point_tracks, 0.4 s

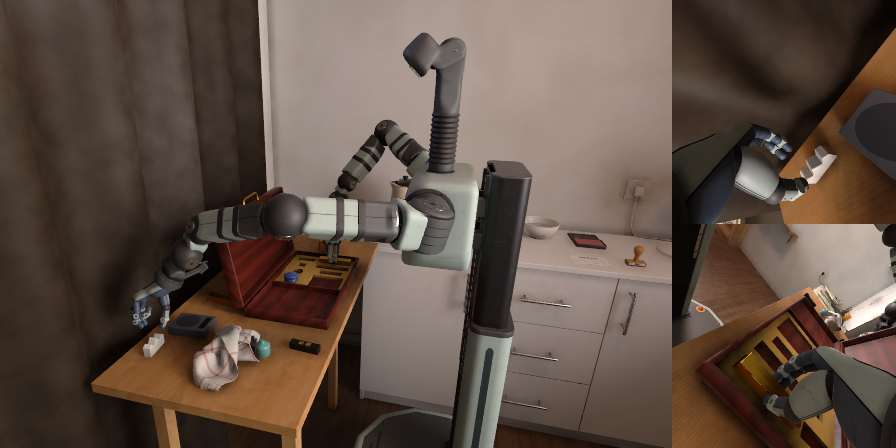R -4 118 1445, 1 94 35, -25 34 -91, 17, tips 13 23 104, 20 53 105, 5 53 105, -8 37 47. L -433 234 993, -3 99 15, 99 5 -14, 36, tips 12 -15 104, 20 -64 105, 5 -64 105, -8 -34 56. Base. Camera 637, 1 -94 -34
0: (333.5, 224.6, 1.402)
1: (335.1, 255.1, 1.461)
2: (332.4, 259.5, 1.428)
3: (0.013, 0.023, 0.104)
4: (0.020, 0.053, 0.105)
5: (0.005, 0.053, 0.105)
6: (-0.008, 0.037, 0.047)
10: (149.6, 273.0, 0.975)
11: (162.6, 323.3, 0.989)
12: (140.6, 321.3, 0.997)
13: (0.012, -0.015, 0.104)
14: (0.020, -0.064, 0.105)
15: (0.005, -0.064, 0.105)
16: (-0.008, -0.034, 0.056)
base: (0.000, 0.000, 0.000)

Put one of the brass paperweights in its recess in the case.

0: (333.5, 225.1, 1.403)
1: (334.6, 256.4, 1.456)
2: (332.9, 259.1, 1.436)
3: (0.015, 0.043, 0.097)
4: (0.018, 0.041, 0.102)
5: (0.005, 0.045, 0.102)
10: (149.6, 272.9, 0.974)
11: (162.6, 323.3, 0.989)
12: (140.6, 321.3, 0.997)
13: (0.013, -0.015, 0.104)
16: (-0.008, -0.033, 0.055)
